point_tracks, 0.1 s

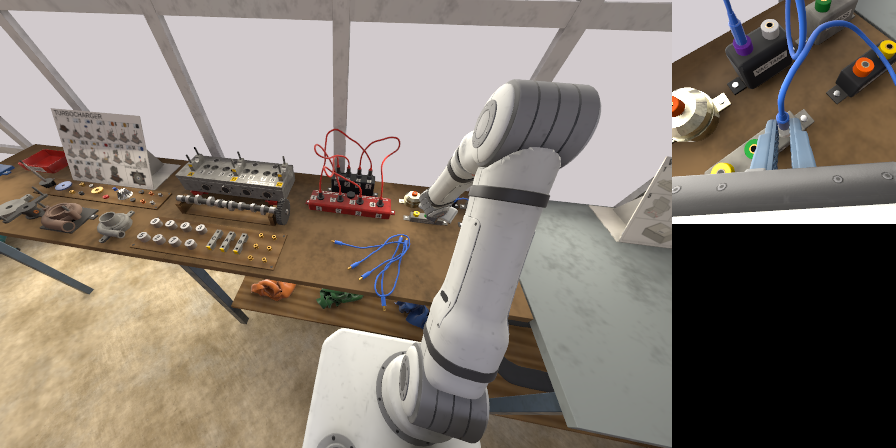R 386 -40 834, 47 10 88, 73 51 -45, 11. Base. Head 10 50. Camera 672, 0 -64 -76
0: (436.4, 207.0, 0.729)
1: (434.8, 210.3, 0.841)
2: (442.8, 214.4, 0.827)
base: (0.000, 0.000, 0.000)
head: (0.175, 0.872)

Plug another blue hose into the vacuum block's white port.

0: (434.1, 211.9, 0.741)
1: (434.5, 214.9, 0.850)
2: (439.5, 217.6, 0.841)
head: (0.173, 0.872)
